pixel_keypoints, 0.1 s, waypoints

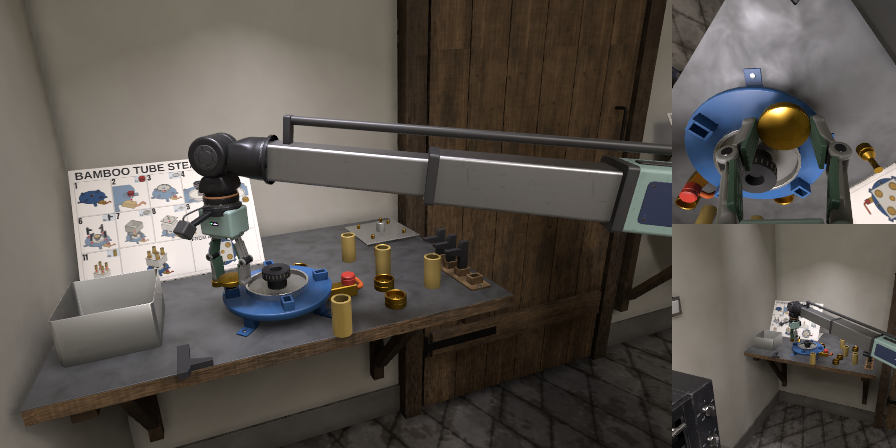R -198 96 806, 4 95 31, -90 -10 43, 51. Base. Camera 430, -5 -95 -31

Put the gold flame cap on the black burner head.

R404466521424557523400552517 B500500500
